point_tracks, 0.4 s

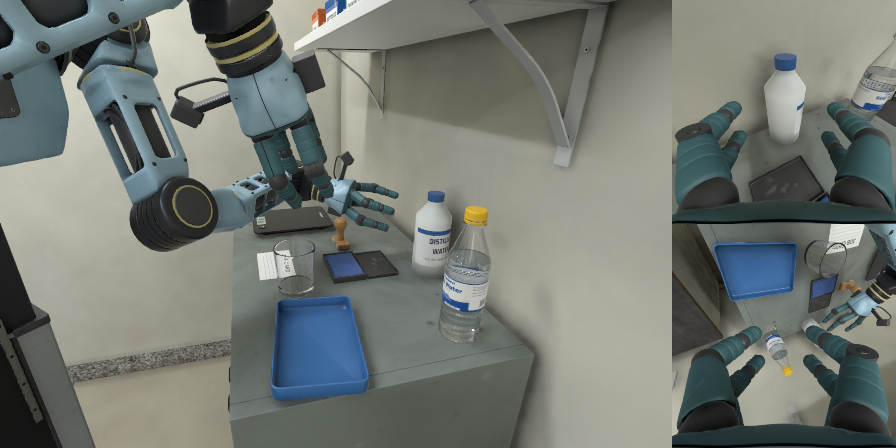R -33 -56 403, 29 65 70, -14 -70 70, 45, tips 19 -31 131, 19 30 131, -19 30 131, -19 -30 131. L 109 -30 746, 94 32 -11, -23 37 -90, 89, tips 19 53 131, 19 -52 131, -19 -52 131, -19 52 131. Camera 387, 0 -93 -38
0: (259.0, 74.3, 0.319)
1: (308.2, 191.8, 0.380)
2: (303.4, 157.5, 0.426)
3: (0.019, -0.031, 0.131)
4: (0.019, 0.030, 0.131)
5: (-0.019, 0.030, 0.131)
6: (-0.019, -0.030, 0.131)
10: (333.2, 191.1, 0.759)
11: (384.0, 217.9, 0.697)
12: (389.0, 200.7, 0.796)
13: (0.019, 0.053, 0.131)
14: (0.019, -0.052, 0.131)
15: (-0.019, -0.052, 0.131)
16: (-0.019, 0.052, 0.131)

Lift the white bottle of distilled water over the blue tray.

0: (259.3, 74.0, 0.318)
1: (308.5, 191.7, 0.380)
2: (303.6, 157.4, 0.426)
3: (0.019, -0.031, 0.132)
4: (0.019, 0.031, 0.132)
5: (-0.019, 0.031, 0.132)
6: (-0.019, -0.031, 0.132)
10: (341.3, 198.0, 0.760)
11: (392.7, 225.5, 0.698)
12: (396.7, 207.3, 0.797)
14: (0.019, -0.053, 0.132)
15: (-0.019, -0.053, 0.132)
16: (-0.019, 0.053, 0.132)
